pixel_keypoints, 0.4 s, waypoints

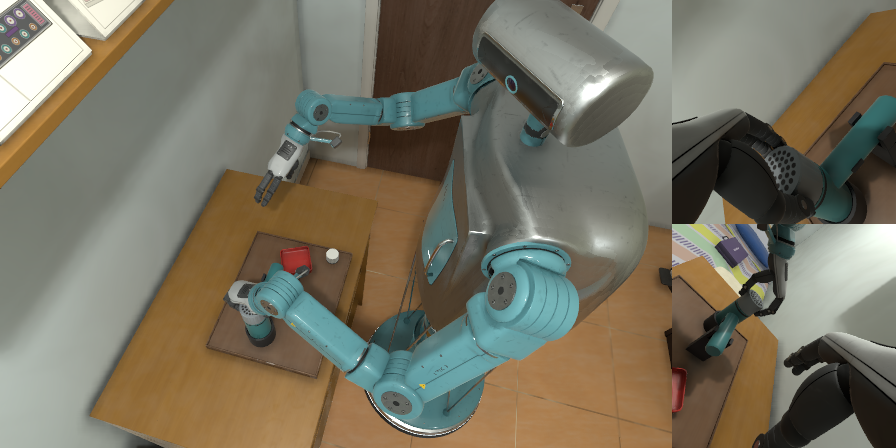R -151 -91 1086, -31 56 77, -49 60 -63, 96, tips 15 -12 123, 21 106 124, 4 106 125. L -193 195 997, 0 57 82, 91 34 -24, 49, tips 16 -13 125, 22 -78 125, 3 -77 125. Base. Camera 1107, 0 -57 -82

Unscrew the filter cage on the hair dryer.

R450396500 L406588501427617514405629487t504457486i498530492m501517495 B500500500
